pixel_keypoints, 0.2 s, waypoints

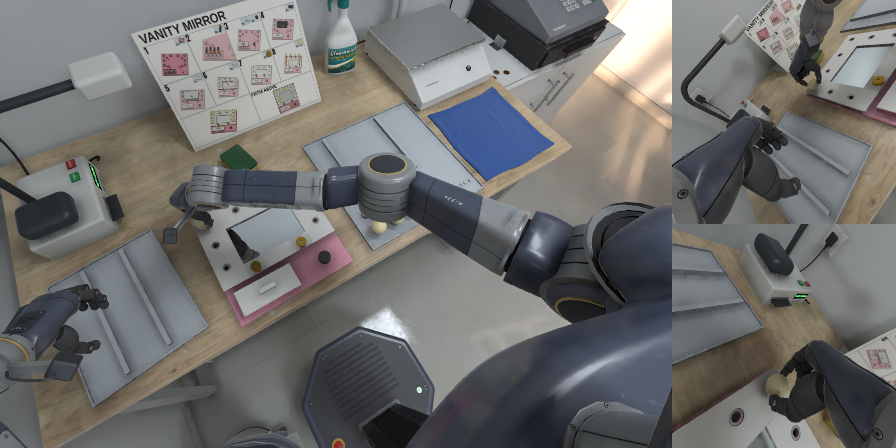R -325 -13 743, -1 42 91, -88 -43 20, 19, tips 16 23 124, 15 67 126, 6 45 62, -10 42 56, -22 42 51. L -414 172 534, -3 44 90, 17 89 -42, 52, tips 15 -14 124, 20 -79 125, 4 -81 126, -13 -81 122, -28 -82 109. Base. Camera 1611, 3 -44 -90

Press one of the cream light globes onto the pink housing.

R342451499369493501360486497t500506499i501494499m500499501r500500501l500500500 L203628500257678502264618498t500500500i500500500m500500500r500500500l500500500 B500500500
